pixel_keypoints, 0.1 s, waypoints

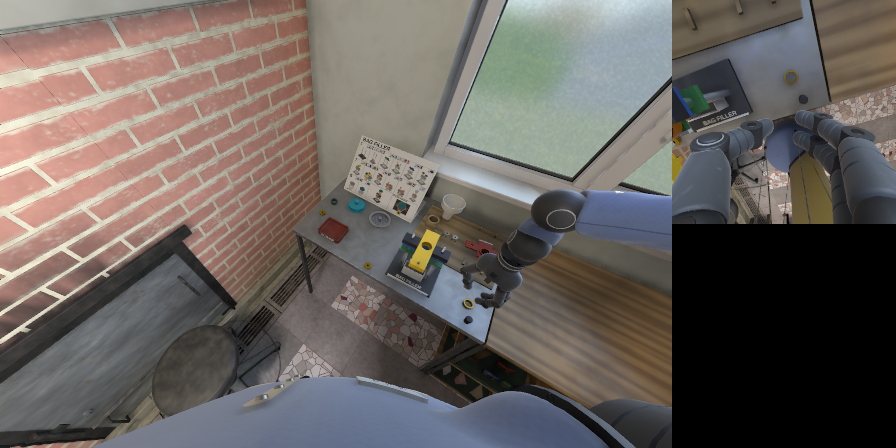R 446 214 736, 1 64 77, 56 64 -53, 26, tips 0 -25 177, 15 24 178, -15 23 178. Base. Head 2 50. Camera 1672, -1 -64 -77

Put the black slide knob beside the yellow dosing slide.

R660600554635611552647633543t500499500i500501500m500500500 B500500500 E501500
